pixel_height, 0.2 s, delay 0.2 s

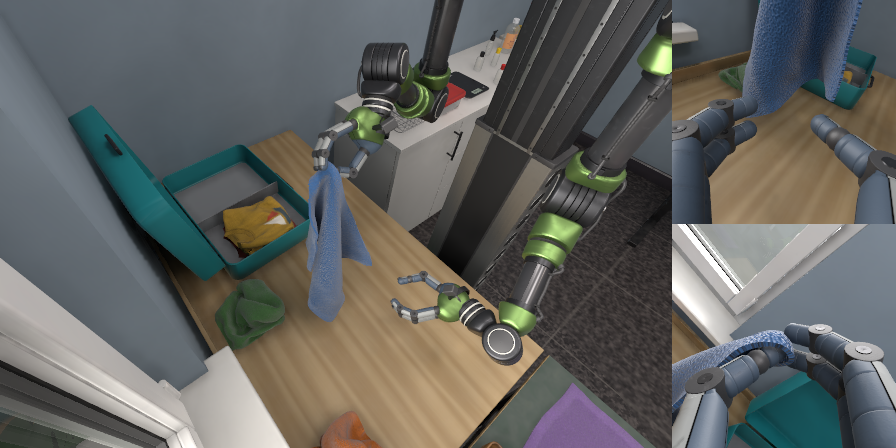R -6 417 477, -66 23 -71, -54 -81 25, 0, tips 0 -5 141, 12 9 145, -12 6 144. L 180 737 403, -91 25 33, 31 -11 94, 44, tips 0 31 145, 12 -30 147, -12 -30 147. Base. Camera 942, 3 77 64, 100 -3 0

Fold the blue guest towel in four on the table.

R324167525t500522486i500480489m500482491 L400292205500500500501t500500500i500500500m500500500 B500500500
